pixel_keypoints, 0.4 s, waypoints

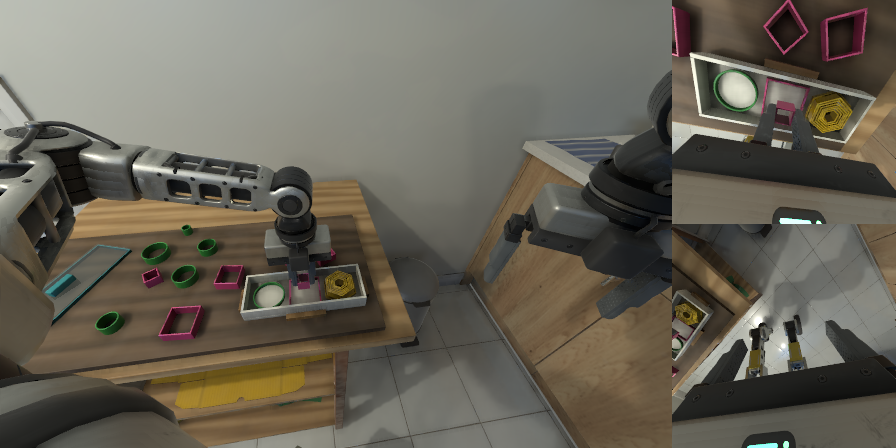R 253 76 296, 0 75 66, 92 26 -30, 110. L -67 110 506, 0 76 65, 99 -9 11, 23. Base. Camera 1291, 0 -75 -66

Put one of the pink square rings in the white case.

R785474501 L463530537476589530459592532 B499500500
